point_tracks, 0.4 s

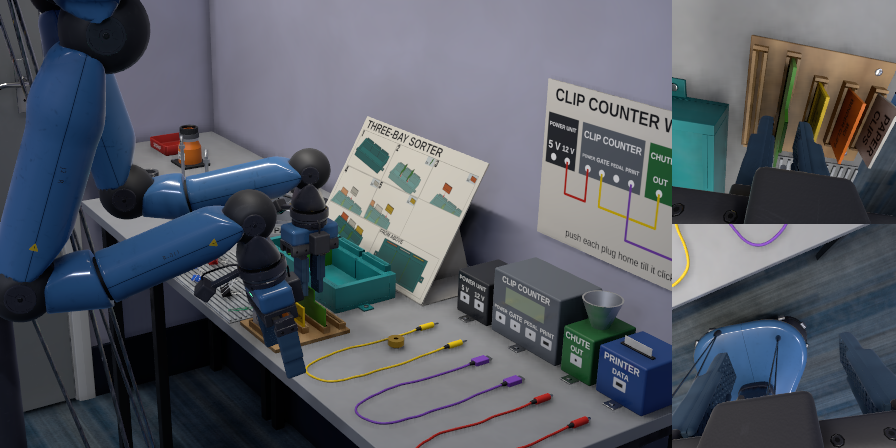R -77 188 1535, 19 89 41, 35 33 -88, 94. L -48 113 1907, 0 94 35, -85 18 -49, 20. Base. Camera 851, 0 -94 -35
0: (264.8, 280.0, 1.486)
1: (271.1, 334.5, 1.585)
2: (295.0, 368.2, 1.485)
10: (308.4, 223.5, 1.865)
11: (299.1, 287.2, 1.897)
12: (318.1, 282.6, 1.917)
base: (0.000, 0.000, 0.000)

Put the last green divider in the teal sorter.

0: (264.9, 279.9, 1.486)
1: (271.2, 334.4, 1.585)
2: (295.1, 368.0, 1.485)
10: (308.0, 240.3, 1.878)
11: (299.0, 303.4, 1.910)
12: (317.9, 298.6, 1.930)
